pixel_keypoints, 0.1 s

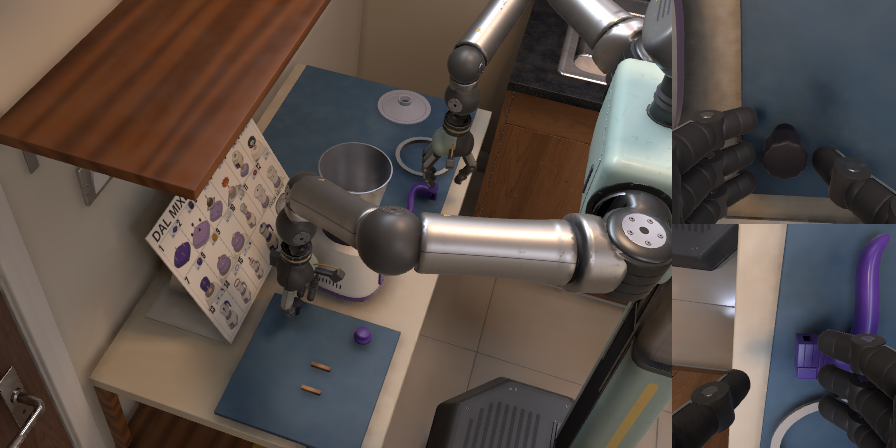R 254 -110 1741, -5 67 74, -99 -12 5, 41, tips 0 -30 145, 23 29 147, 0 29 147, -23 29 146. L -82 157 1536, -5 67 74, -34 68 -64, 35, tips 0 27 145, 23 -25 147, 0 -26 146, -23 -25 147. Base. Camera 1291, 5 -67 -74

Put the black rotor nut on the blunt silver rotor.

R616370500622430500594425500t500499500i500500500m500500500r500500500 L460558500456623503463602496t500492500i500508500m500508500r500505500 B500500500
